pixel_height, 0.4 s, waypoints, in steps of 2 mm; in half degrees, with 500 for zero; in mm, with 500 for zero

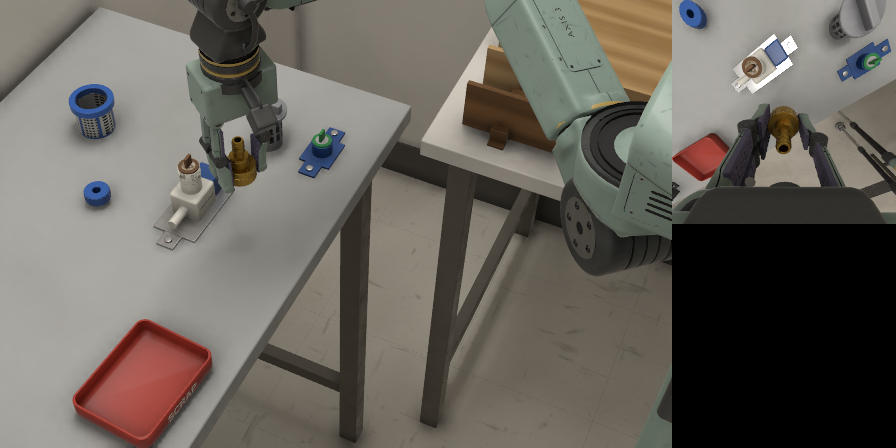R -111 853 856, 0 100 0, 87 0 49, 35. Camera 1820, 0 75 67, 100 0 0

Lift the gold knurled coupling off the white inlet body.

R251203451500537500465
